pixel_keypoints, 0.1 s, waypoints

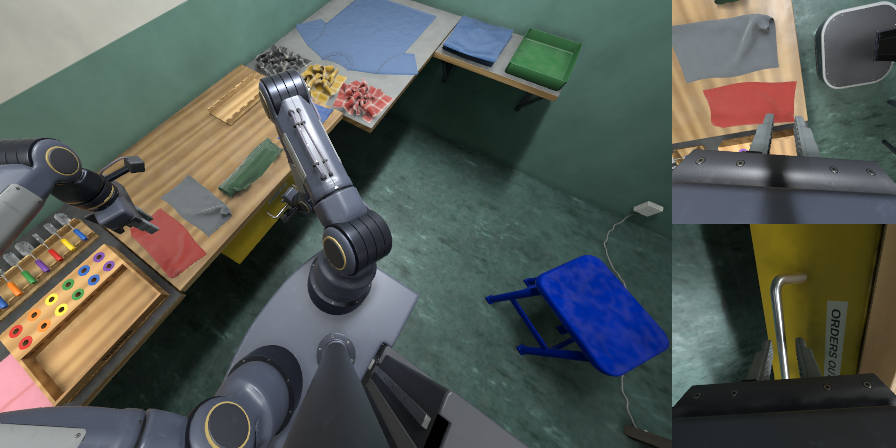R -193 -82 924, -53 -2 85, -63 -66 -41, 29. L -448 -1 547, 0 41 91, 64 70 -31, 26. Base. Head -55 66. Camera 1533, 0 -41 -91

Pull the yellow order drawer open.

R462466508 L266459500 B500500500 E501500
